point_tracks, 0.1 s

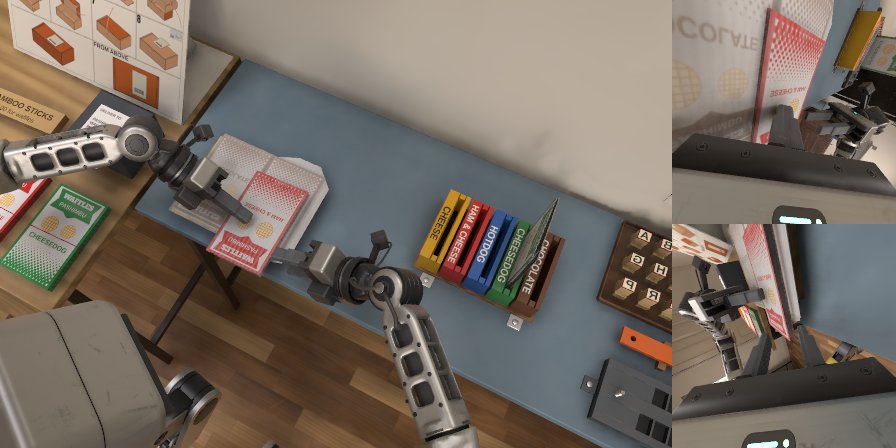R -78 62 898, -77 -14 62, 45 56 70, 37. L -159 -15 951, 71 57 41, 55 -7 -83, 0. Base. Camera 906, 0 -41 -91
0: (344.9, 276.2, 0.824)
1: (277.7, 252.2, 0.878)
2: (295.7, 270.1, 0.918)
10: (185.5, 171.6, 0.901)
11: (245.0, 213.8, 0.943)
12: (240.2, 214.8, 0.959)
base: (0.000, 0.000, 0.000)

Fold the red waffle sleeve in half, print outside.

0: (340.9, 293.1, 0.835)
1: (269.6, 261.2, 0.868)
2: (287.1, 281.2, 0.923)
10: (188.0, 178.5, 0.920)
11: (246.1, 219.6, 0.961)
12: (241.4, 220.5, 0.978)
